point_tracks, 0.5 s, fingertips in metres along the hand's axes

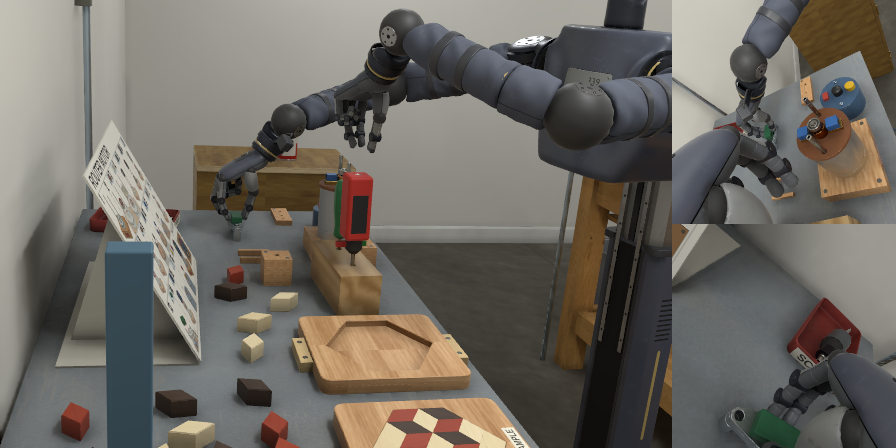R -210 -22 1660, -7 96 28, -98 -1 -20, 18, tips 15 29 124, 24 61 125, 6 62 125, -10 40 60, -21 40 54. L 50 -144 1396, -6 96 28, 53 27 -81, 29, tips 15 -25 125, 24 -69 126, 6 -69 126, -10 -40 66, -21 -39 60. Base. Camera 509, 7 -96 -28
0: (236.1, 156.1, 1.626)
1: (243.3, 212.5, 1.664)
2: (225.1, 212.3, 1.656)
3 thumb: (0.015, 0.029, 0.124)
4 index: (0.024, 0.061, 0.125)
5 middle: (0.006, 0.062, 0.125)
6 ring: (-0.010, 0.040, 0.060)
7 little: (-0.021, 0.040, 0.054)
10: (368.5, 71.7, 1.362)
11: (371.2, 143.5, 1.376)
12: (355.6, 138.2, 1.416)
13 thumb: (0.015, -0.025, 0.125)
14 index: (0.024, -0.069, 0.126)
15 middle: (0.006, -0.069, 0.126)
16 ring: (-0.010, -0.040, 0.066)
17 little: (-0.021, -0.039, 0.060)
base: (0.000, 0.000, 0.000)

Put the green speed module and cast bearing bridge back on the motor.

0: (249.6, 129.9, 1.600)
1: (252.9, 187.8, 1.636)
2: (241.8, 187.6, 1.632)
3 thumb: (0.016, 0.041, 0.121)
4 index: (0.023, 0.055, 0.124)
5 middle: (0.006, 0.057, 0.123)
6 ring: (-0.009, 0.041, 0.057)
7 little: (-0.021, 0.040, 0.052)
10: (368.5, 71.7, 1.362)
11: (371.2, 143.4, 1.376)
12: (355.7, 138.2, 1.416)
13 thumb: (0.015, -0.025, 0.124)
